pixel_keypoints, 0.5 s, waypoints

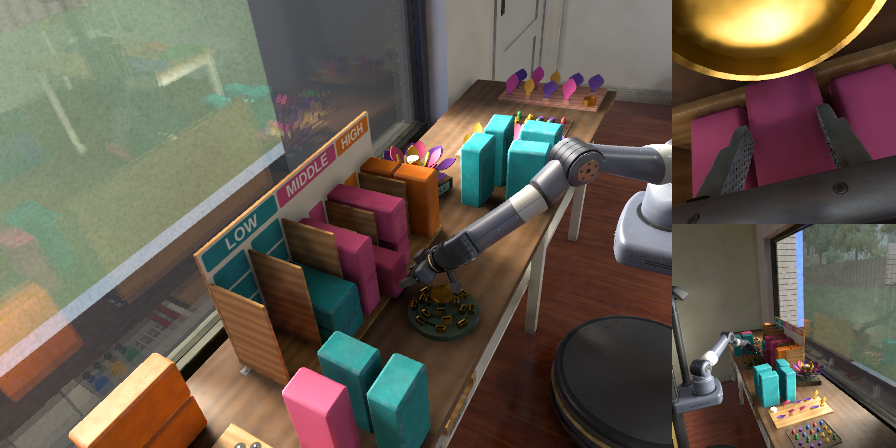R 207 148 1441, -47 39 79, -55 57 -61, 57. Base. Camera 1094, -16 -79 -60

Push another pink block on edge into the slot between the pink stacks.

R595554503575564501563586505 B500500500
